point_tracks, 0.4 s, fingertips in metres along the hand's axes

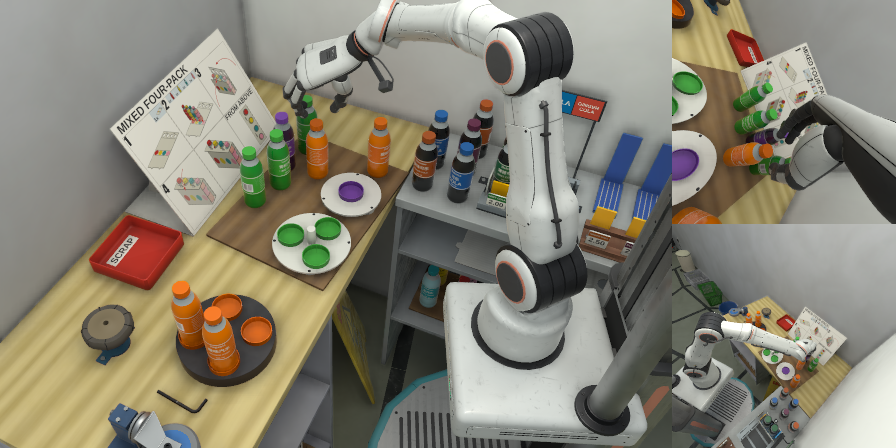R -39 -270 1469, -6 39 92, -100 5 -9, 50, tips 21 31 176, 34 102 178, 9 102 178, -14 57 94, -30 55 84. Camera 1125, 0 -67 -74
0: (320.1, 74.5, 1.358)
1: (333.2, 105.5, 1.472)
2: (302.8, 106.5, 1.466)
3 thumb: (0.021, 0.031, 0.176)
4 index: (0.034, 0.102, 0.178)
5 middle: (0.009, 0.102, 0.178)
6 ring: (-0.014, 0.057, 0.094)
7 little: (-0.030, 0.055, 0.084)

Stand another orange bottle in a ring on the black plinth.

0: (320.0, 76.6, 1.362)
1: (333.0, 107.2, 1.475)
2: (302.7, 108.1, 1.469)
3 thumb: (0.021, 0.032, 0.177)
5 middle: (0.009, 0.103, 0.178)
6 ring: (-0.014, 0.058, 0.093)
7 little: (-0.030, 0.056, 0.084)
